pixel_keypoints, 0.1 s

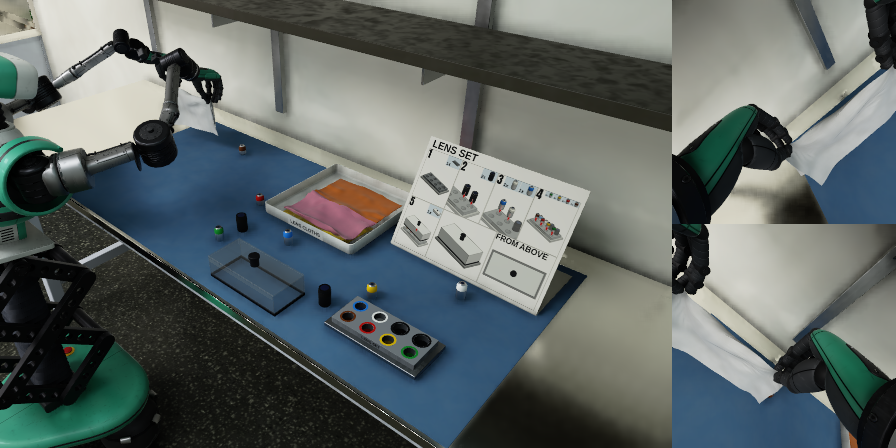R -413 -409 1880, 8 70 71, 51 -64 58, 0, tips 16 39 125, 20 52 126, 4 51 126, -13 47 122, -28 49 109. L -559 -481 1993, 18 75 63, -76 51 -40, 0, tips 16 -45 122, 21 -59 125, 4 -59 125, -12 -53 122, -27 -55 109. Base. Camera 906, 0 -83 -55

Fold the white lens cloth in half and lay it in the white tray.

R364262500371314500375309500t501522491i499488495m500494496r500500500l500500500 L325242500336293500341289500t501490496i500508497m500505498r500499500l500500500 B500488500
